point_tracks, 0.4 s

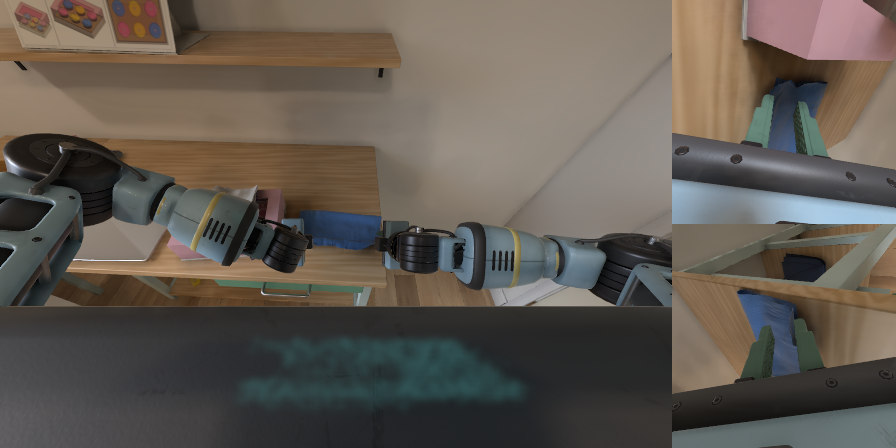R 127 44 630, -14 -4 99, -1 100 4, 24. L -105 38 636, -4 -5 100, -2 -100 -5, 24. Base. Head 0 52. Camera 573, 0 -62 -79
0: (398.2, 244.4, 0.511)
1: (380.3, 231.0, 0.629)
2: (380.0, 246.5, 0.631)
10: (291.5, 242.1, 0.517)
11: (298.0, 228.7, 0.635)
12: (298.3, 244.0, 0.637)
base: (0.000, 0.000, 0.000)
head: (0.000, 0.908)

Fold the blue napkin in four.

0: (399.2, 245.0, 0.502)
1: (381.0, 231.2, 0.620)
2: (380.6, 246.9, 0.622)
10: (290.8, 242.5, 0.508)
11: (297.4, 228.8, 0.627)
12: (297.8, 244.4, 0.629)
head: (-0.001, 0.908)
